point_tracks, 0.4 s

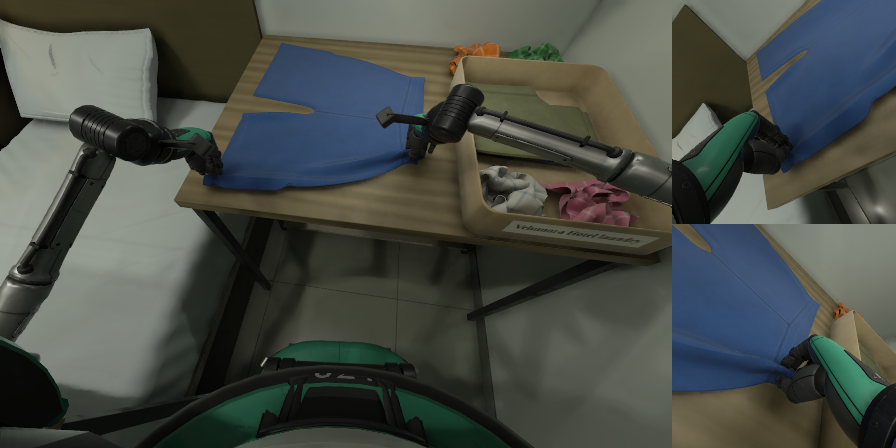R 175 -159 612, 1 49 87, 9 -87 49, 2, tips 16 43 122, 19 60 125, 4 60 125, -12 55 122, -28 56 109. L -259 -108 556, 0 49 87, -13 86 -49, 0, tips 16 -53 119, 21 -57 126, 4 -51 124, -12 -48 122, -28 -50 109. Base. Head 2 52. Camera 1253, -1 -49 -87
0: (425.0, 110.4, 0.508)
1: (410.3, 158.5, 0.607)
2: (409.8, 151.5, 0.617)
3: (0.016, 0.043, 0.122)
4: (0.019, 0.060, 0.125)
5: (0.004, 0.060, 0.125)
6: (-0.012, 0.055, 0.122)
7: (-0.028, 0.056, 0.109)
10: (184.3, 125.9, 0.451)
11: (211.2, 175.7, 0.551)
12: (214.5, 168.4, 0.561)
13: (0.016, -0.053, 0.119)
14: (0.021, -0.057, 0.126)
15: (0.004, -0.051, 0.124)
16: (-0.012, -0.048, 0.122)
17: (-0.028, -0.050, 0.109)
base: (0.000, 0.000, 0.000)
head: (0.041, 0.904)

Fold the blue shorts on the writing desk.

0: (427.2, 106.4, 0.497)
1: (412.0, 155.8, 0.596)
2: (411.5, 149.4, 0.606)
3: (0.020, 0.071, 0.106)
4: (0.020, 0.040, 0.117)
5: (0.005, 0.050, 0.121)
6: (-0.012, 0.054, 0.122)
7: (-0.027, 0.057, 0.109)
10: (184.2, 125.5, 0.451)
11: (211.1, 175.4, 0.550)
12: (214.4, 168.2, 0.560)
13: (0.020, -0.073, 0.106)
14: (0.020, -0.034, 0.116)
15: (0.005, -0.044, 0.120)
16: (-0.012, -0.049, 0.122)
